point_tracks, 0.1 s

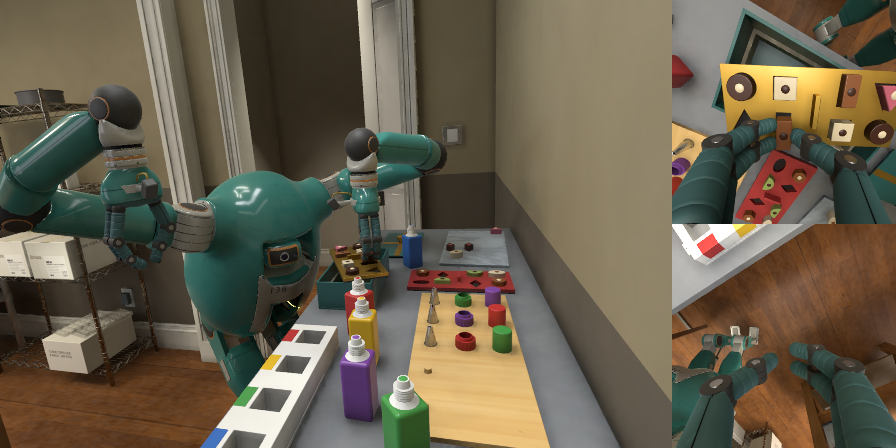R -311 54 662, 9 97 23, -65 23 -72, 12, tips 0 -15 145, 12 14 146, -12 14 147. L 73 61 906, 8 97 23, -14 -22 97, 13, tips 0 15 146, 12 -15 146, -12 -15 147. Base. Camera 378, -9 -97 -23
0: (130.3, 183.5, 0.635)
1: (154.7, 253.3, 0.674)
2: (135.3, 258.9, 0.651)
3: (0.000, -0.015, 0.145)
4: (0.012, 0.014, 0.146)
5: (-0.012, 0.014, 0.147)
10: (364.1, 197.5, 0.878)
11: (365.9, 248.1, 0.922)
12: (369.1, 252.2, 0.890)
13: (0.000, 0.015, 0.146)
14: (0.012, -0.015, 0.146)
15: (-0.012, -0.015, 0.147)
base: (0.000, 0.000, 0.000)

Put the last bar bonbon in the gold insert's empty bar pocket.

0: (130.3, 183.5, 0.635)
1: (154.6, 253.3, 0.674)
2: (135.5, 258.9, 0.651)
10: (364.1, 198.8, 0.879)
11: (366.6, 250.2, 0.916)
12: (368.5, 252.7, 0.897)
13: (0.000, 0.009, 0.143)
14: (0.012, -0.011, 0.145)
15: (-0.012, -0.009, 0.145)
